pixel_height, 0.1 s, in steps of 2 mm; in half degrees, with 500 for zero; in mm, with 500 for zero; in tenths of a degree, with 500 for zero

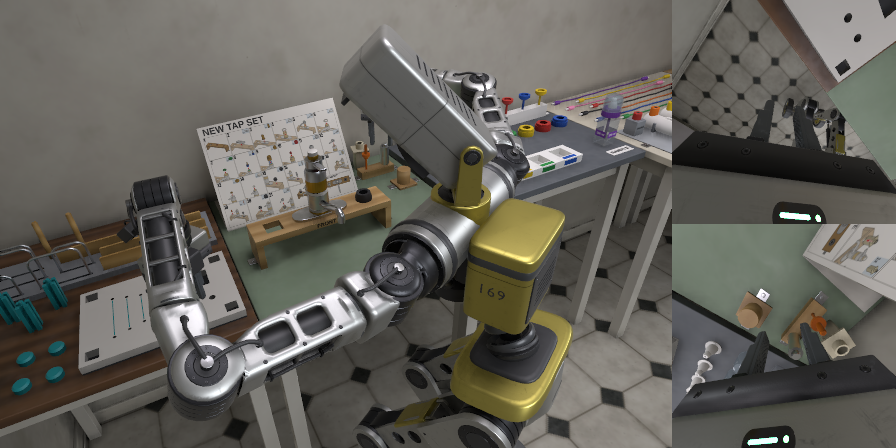R 91 615 1340, 0 100 -1, -95 0 31, 45. L -302 555 610, 0 100 0, 52 0 86, 28. Base. Camera 1535, -5 56 83, 100 8 0

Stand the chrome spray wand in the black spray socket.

R382135458501504500497 L190298490
